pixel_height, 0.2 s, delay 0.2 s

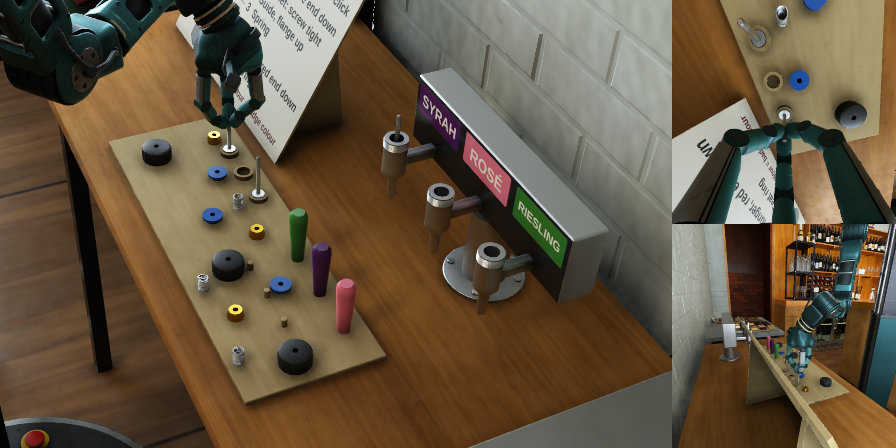R -112 937 1292, 0 100 0, -93 0 37, 0, tips 0 -8 152, 8 5 151, -7 4 152. Base. Camera 1010, 3 66 75, 100 -4 0

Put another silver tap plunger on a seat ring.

R229105094500500500499t500511494i485492490m515492490 B500500500
